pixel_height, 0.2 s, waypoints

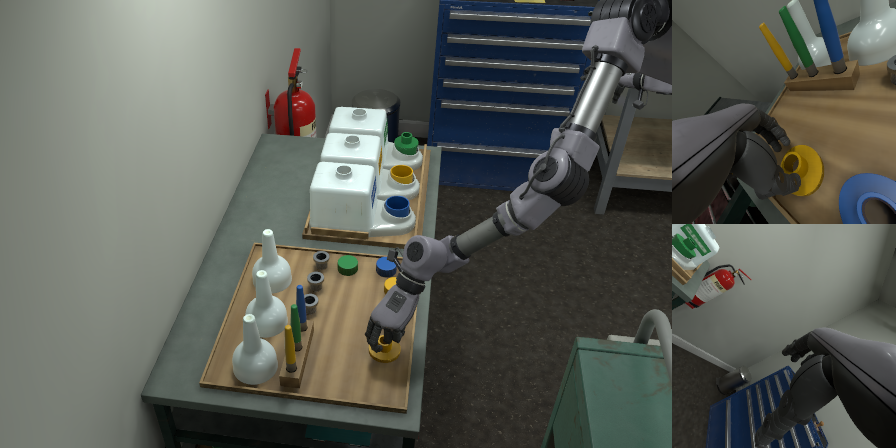R 793 999 1857, -12 77 63, -74 -49 46, 96, tips 15 -12 123, 26 105 124, 5 106 125, -16 106 122, -40 102 103. L 95 1176 1026, 0 100 0, 70 0 71, 41, tips 15 -20 125, 23 -76 125, 5 -76 125, -11 -39 66, -27 -38 59. Base. Camera 1234, -1 63 77, 100 1 0

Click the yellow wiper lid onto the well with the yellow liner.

R600087235500501500500t500500500i500500500r500500500 L384341038500500500501t500502500i500501500m500501500r500500500l500500500 B500500500
